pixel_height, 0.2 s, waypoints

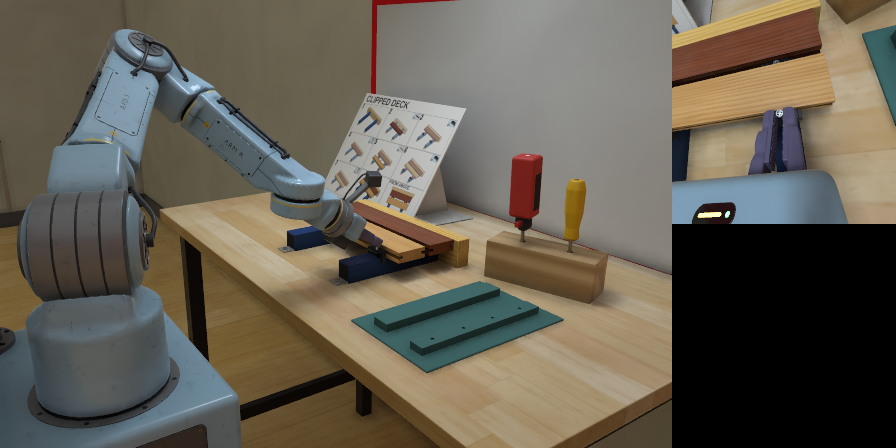R 68 364 1038, 69 58 44, 54 0 -84, 8. Base. Camera 431, 0 31 95, 100 0 0

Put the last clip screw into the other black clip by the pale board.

R373240065500500500492 B500500500
